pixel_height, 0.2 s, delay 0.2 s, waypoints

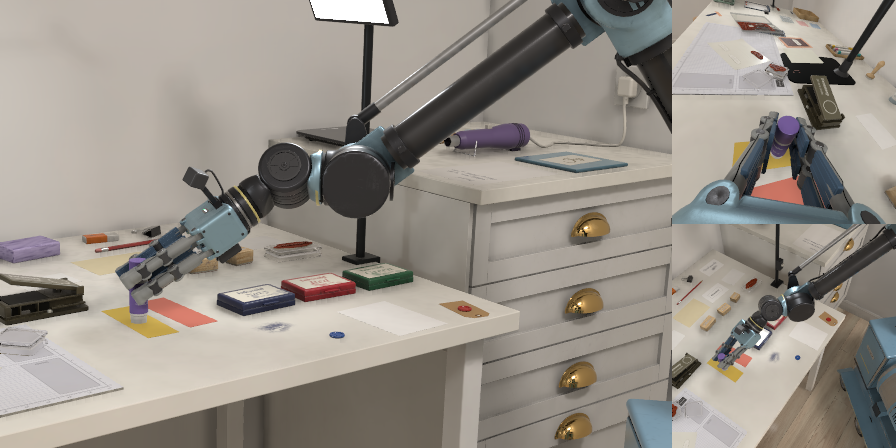R -258 431 1490, -79 55 -29, -34 0 94, 25. Camera 492, 1 22 97, 100 -3 0

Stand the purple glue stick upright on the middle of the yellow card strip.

R138278062500500500535
